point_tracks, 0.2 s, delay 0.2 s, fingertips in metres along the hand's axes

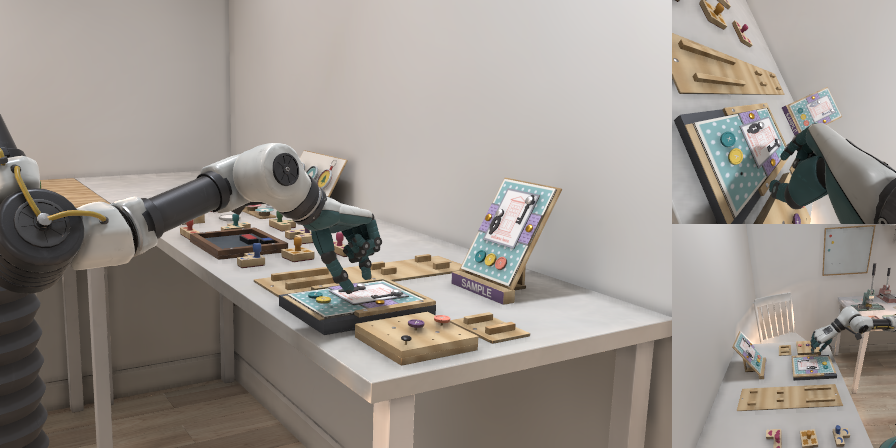R 30 79 1160, 36 92 14, 57 -34 75, 19, tips 15 23 125, 15 71 126, 7 43 74, -10 40 66, -21 39 60. Base. Camera 379, 1 -98 -20
0: (325.8, 201.3, 1.143)
1: (348.1, 281.4, 1.145)
2: (362.5, 271.2, 1.174)
3 thumb: (0.015, 0.023, 0.125)
4 index: (0.015, 0.071, 0.126)
5 middle: (0.007, 0.043, 0.074)
6 ring: (-0.010, 0.040, 0.066)
7 little: (-0.021, 0.039, 0.060)
base: (0.000, 0.000, 0.000)

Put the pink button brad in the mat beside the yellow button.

0: (379.9, 205.0, 1.102)
1: (404.8, 287.8, 1.099)
2: (417.1, 277.8, 1.130)
5 middle: (0.007, 0.044, 0.074)
7 little: (-0.021, 0.039, 0.059)
